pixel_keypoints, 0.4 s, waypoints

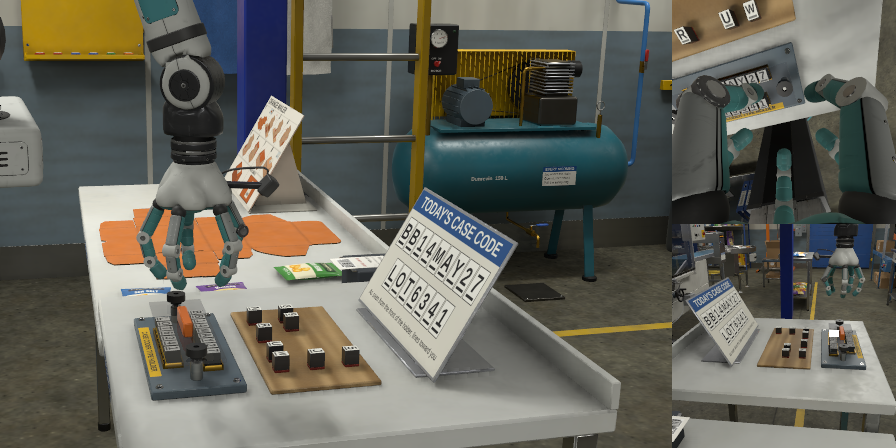R -189 61 1360, -2 97 25, -81 13 -57, 75, tips 0 -46 147, 44 -14 146, 27 37 146, -27 37 147, -43 -14 147. Base. Camera 563, 2 -97 -25

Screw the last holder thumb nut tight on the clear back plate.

R358408495391531496326547494t500499500i500500500m500500500r500501500l500500500 B499500500
